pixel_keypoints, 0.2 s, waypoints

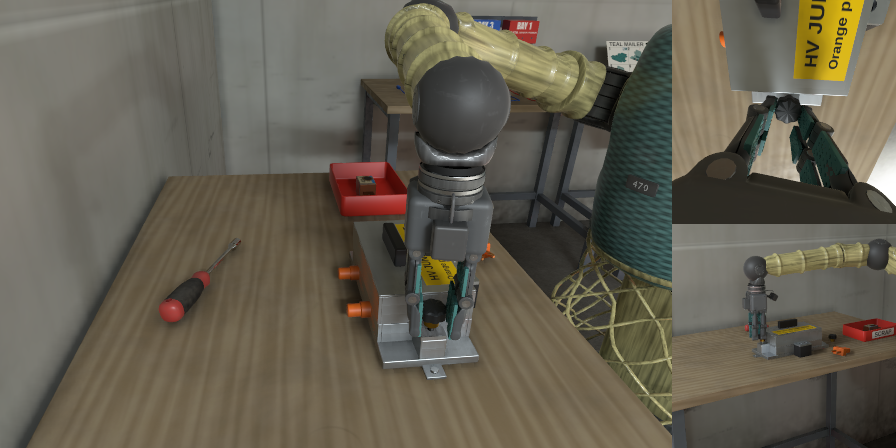R 111 98 543, -1 90 44, 99 6 -10, 29. Base. Camera 409, 2 -90 -44

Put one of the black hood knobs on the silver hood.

R609480496580622495615626497 B500500500
